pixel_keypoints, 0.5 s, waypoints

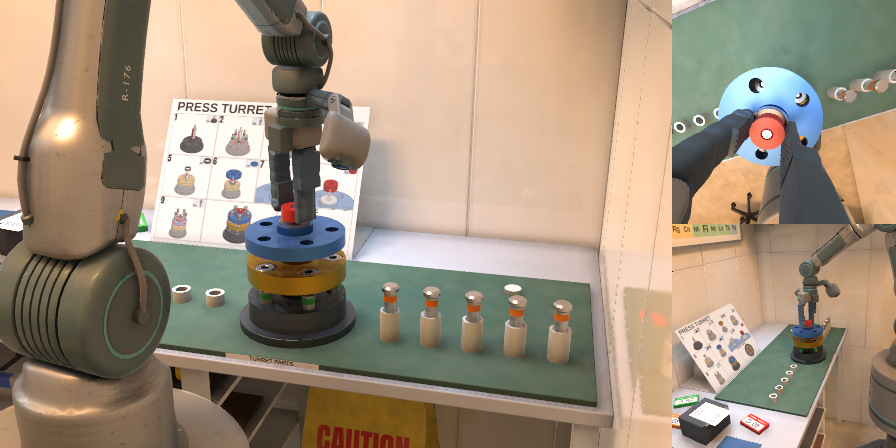R -48 -17 1129, 2 94 34, 63 26 -74, 39. Base. Camera 556, -1 -94 -34

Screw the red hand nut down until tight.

R450362498460475498446491498 B500500500
